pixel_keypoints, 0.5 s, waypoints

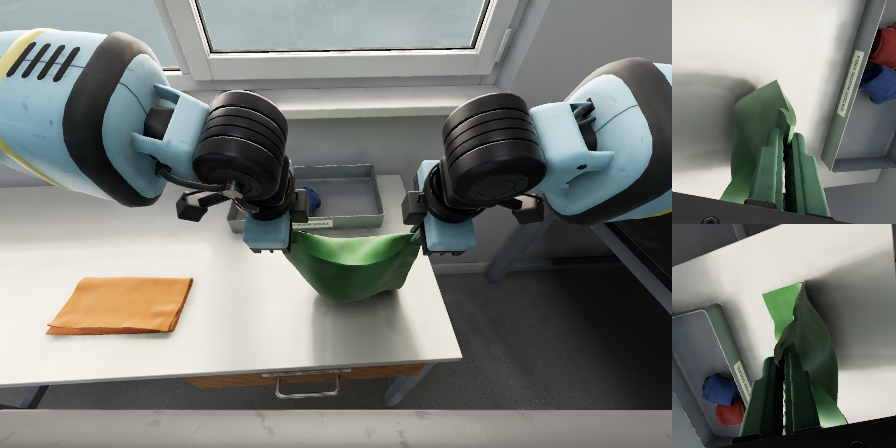R 131 17 424, 0 38 92, 0 92 -38, 4. L -81 15 427, 0 39 92, 0 -92 39, 4. Base. Head 0 48. Camera 1380, 0 -67 -74

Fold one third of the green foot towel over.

R630329266588421333590441334 L396326264428421331427439332 B500500500 E500496
